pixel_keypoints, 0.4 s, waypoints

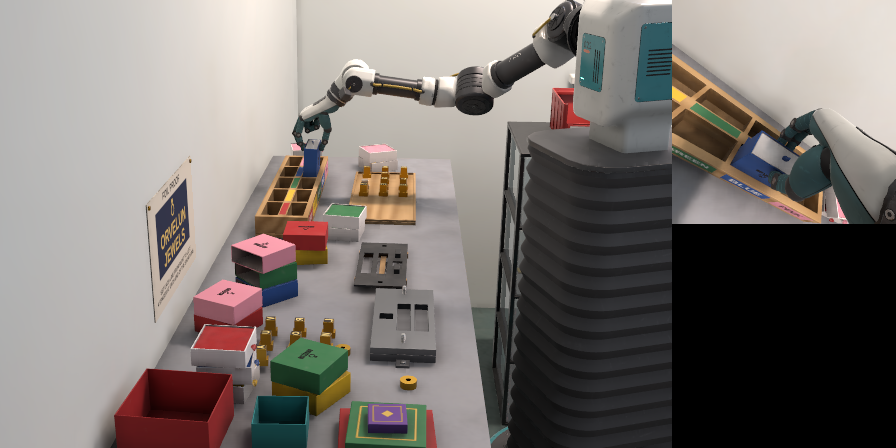R -63 -210 2395, -4 92 38, -100 -7 6, 31, tips 15 24 124, 23 70 125, 6 70 125, -10 42 56, -22 41 51. Base. Camera 738, 0 -94 -34

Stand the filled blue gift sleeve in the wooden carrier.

R473331507480396505467396505t502513497i499493499m500493498r500499501l500500500 B500499500
